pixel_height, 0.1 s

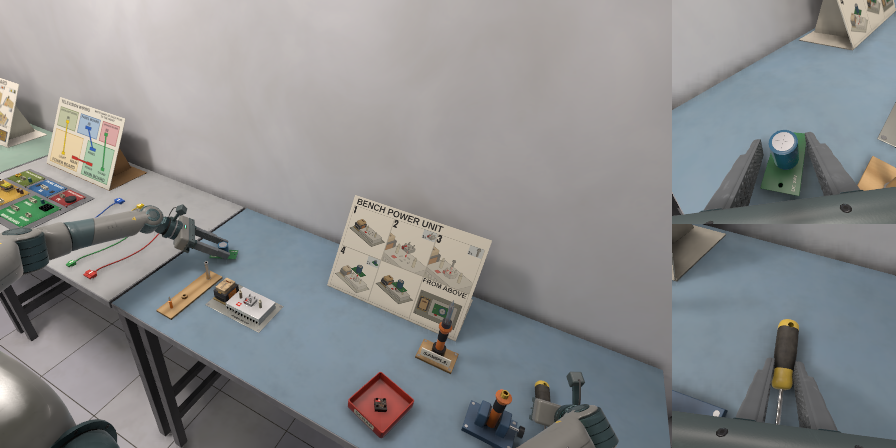R 550 916 568, 20 76 61, 95 1 -32, 27. L -328 909 1116, 79 58 22, 28 -1 -96, 59. Base. Camera 938, 3 58 82, 100 -5 0

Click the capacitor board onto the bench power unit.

R544409021499500499527 L224248028500500500460 B500500500
